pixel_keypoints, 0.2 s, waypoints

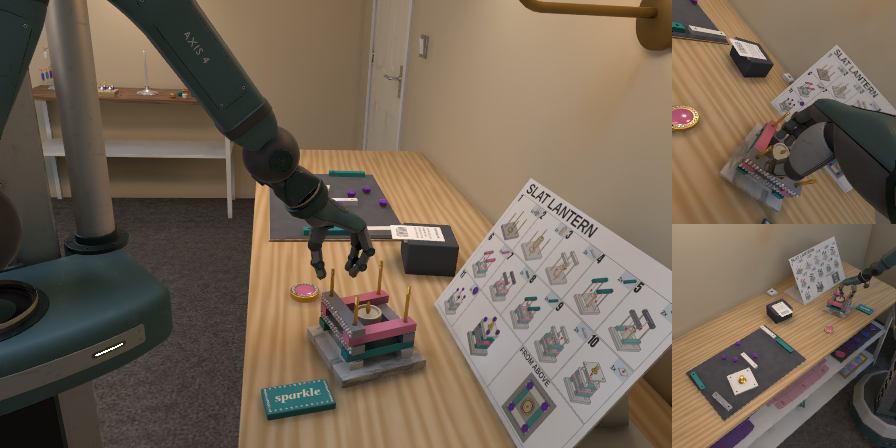R 1 71 847, -5 90 44, 92 -13 38, 35, tips 15 22 125, 22 72 126, 4 72 125. Base. Camera 545, 5 -92 -39

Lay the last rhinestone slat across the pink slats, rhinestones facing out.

R510448511486556507524545514t500489500i499510500m500511500 B500500500
